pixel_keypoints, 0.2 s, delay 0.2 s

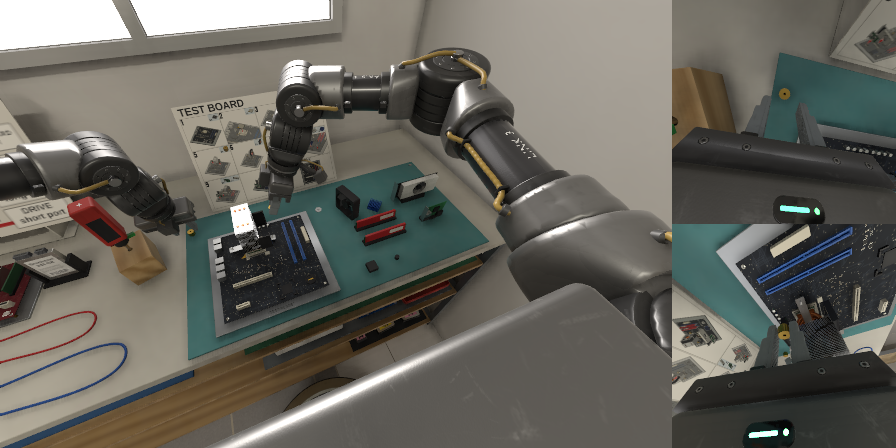R -157 -44 614, -34 64 69, 16 77 -62, 16. L -407 12 656, -13 35 93, 93 -28 24, 36. Base. Head -20 51. Camera 572, 0 -64 -77

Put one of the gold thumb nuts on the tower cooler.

R442450530433499512435510522 L325478501 B500500500 E501500
